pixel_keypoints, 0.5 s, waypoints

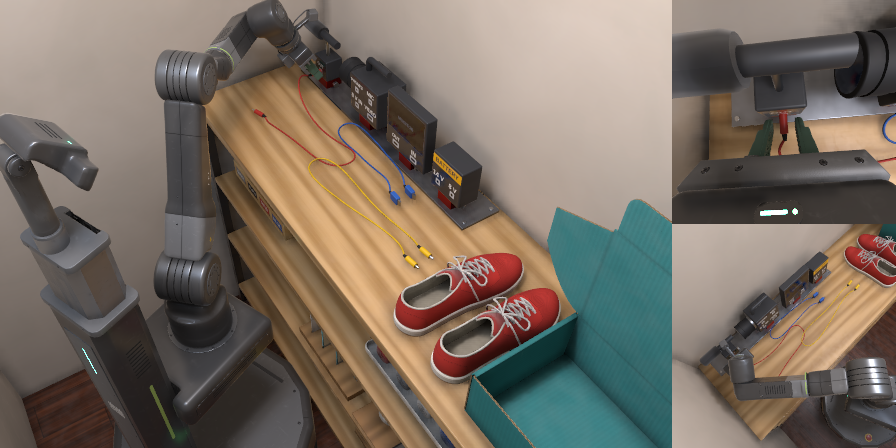R -58 -403 1809, 46 39 80, 51 62 -60, 30. Camera 1110, -3 -68 -73

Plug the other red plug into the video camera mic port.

R452224492469258493480272493
